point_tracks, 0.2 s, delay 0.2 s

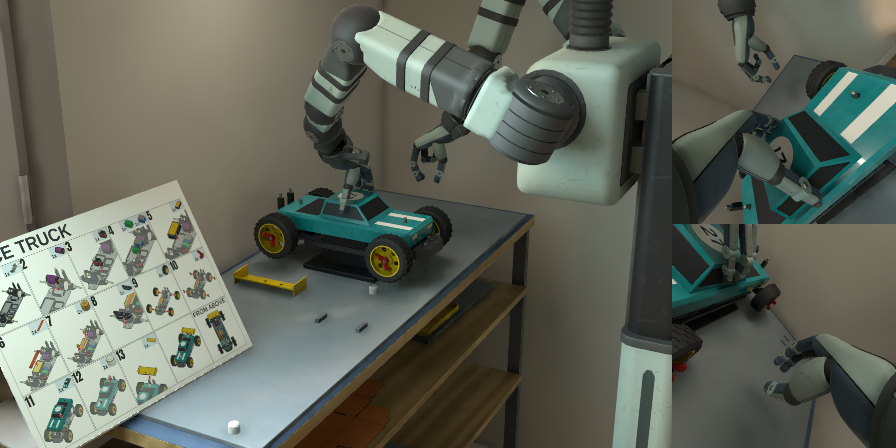R 190 -98 2061, 2 94 34, -86 -16 48, 23, tips 12 21 104, 20 57 105, 5 58 105, -9 34 55. L 41 -42 1935, 2 94 34, -51 30 -80, 81, tips 13 15 101, 17 -91 103, 3 -89 105, -10 -88 102. Base. Camera 772, -1 -94 -35
0: (428.6, 118.6, 2.020)
1: (437.3, 176.9, 2.050)
2: (418.1, 174.0, 2.071)
3: (0.012, 0.021, 0.104)
4: (0.020, 0.057, 0.105)
5: (0.005, 0.058, 0.105)
6: (-0.009, 0.034, 0.055)
10: (355.0, 141.0, 1.895)
11: (342.9, 208.8, 1.895)
12: (368.7, 193.9, 1.976)
13: (0.013, 0.015, 0.101)
14: (0.017, -0.091, 0.103)
15: (0.003, -0.089, 0.105)
16: (-0.010, -0.088, 0.102)
base: (0.000, 0.000, 0.000)

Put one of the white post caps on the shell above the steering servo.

0: (428.6, 118.5, 2.019)
1: (437.5, 176.9, 2.050)
2: (418.1, 174.0, 2.071)
3: (0.012, 0.022, 0.104)
10: (355.0, 118.7, 1.880)
11: (342.9, 187.0, 1.880)
12: (368.9, 172.9, 1.961)
13: (0.013, 0.020, 0.098)
14: (0.017, -0.099, 0.098)
15: (0.003, -0.097, 0.101)
16: (-0.010, -0.099, 0.097)
